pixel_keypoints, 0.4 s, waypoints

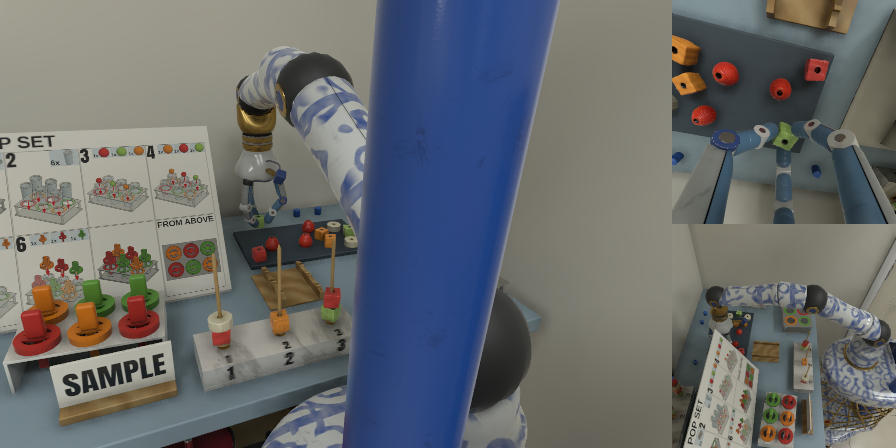R -161 -14 949, -4 91 41, -99 0 -11, 21, tips 0 -16 146, 16 9 146, -18 10 146. Base. Camera 438, 5 -92 -40

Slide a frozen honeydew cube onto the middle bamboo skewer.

R422339436430430438416430440t500501499i495499498m505498498
